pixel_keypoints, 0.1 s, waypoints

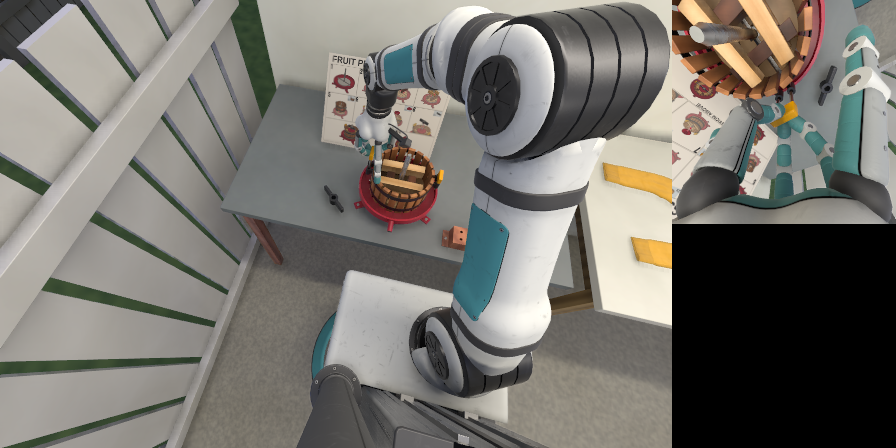R 104 -210 795, 2 41 91, -97 -20 11, 7, tips 0 -11 146, 95 -31 143, 7 10 145, -7 10 146, -89 -29 145. Base. Camera 843, 0 -42 -91

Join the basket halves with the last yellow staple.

R539345507541393506528389507t500529477m492479485r509473480l500500500 B500500500
